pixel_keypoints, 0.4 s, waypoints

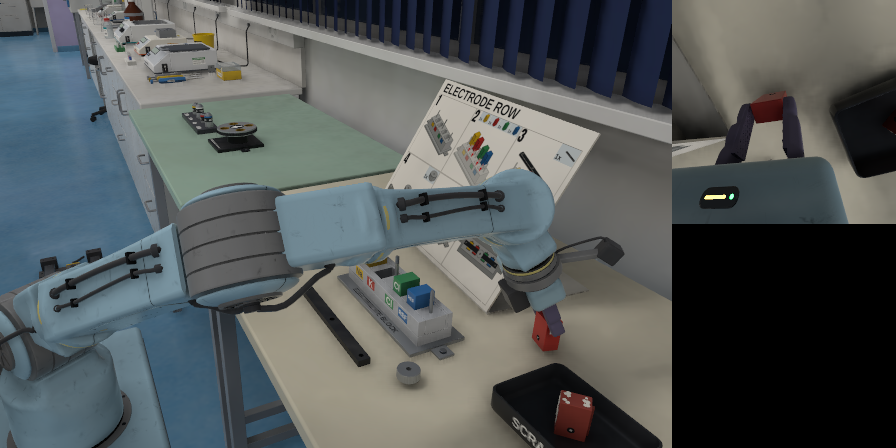R 287 132 740, 45 77 45, 16 42 -89, 34. Base. Camera 484, -1 -90 -43

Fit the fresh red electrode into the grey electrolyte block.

R680443478710556442715569481 B500500500
